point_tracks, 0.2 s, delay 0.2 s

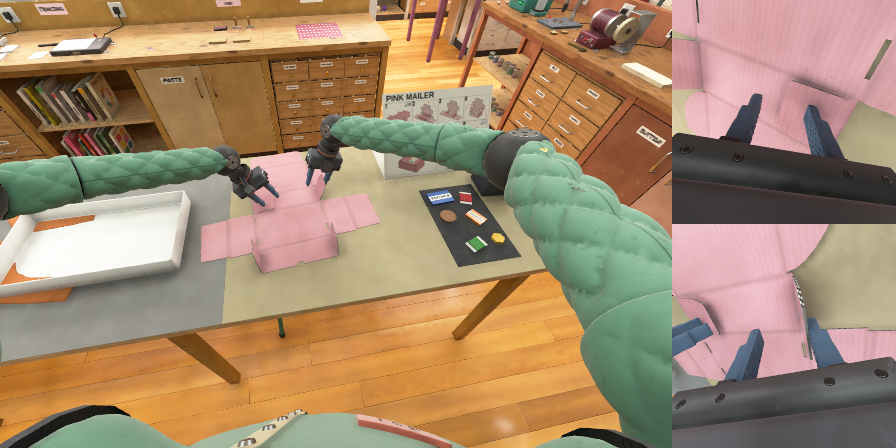R -69 -146 1008, -31 67 68, 91 1 42, 50. L -234 -89 1002, 44 46 77, -85 48 20, 50. Base. Head 2 50. Camera 753, 0 -63 -77
0: (325.4, 152.9, 0.927)
1: (305.9, 180.7, 0.993)
2: (324.7, 182.0, 1.022)
10: (244.4, 177.4, 0.910)
11: (260.0, 202.5, 1.009)
12: (276.1, 192.4, 0.995)
base: (0.000, 0.000, 0.000)
head: (0.039, 0.873)

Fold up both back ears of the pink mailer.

0: (317.0, 162.4, 0.947)
1: (294.5, 187.6, 1.002)
2: (312.5, 190.7, 1.038)
10: (244.7, 177.8, 0.911)
11: (260.4, 202.8, 1.010)
12: (276.4, 192.8, 0.996)
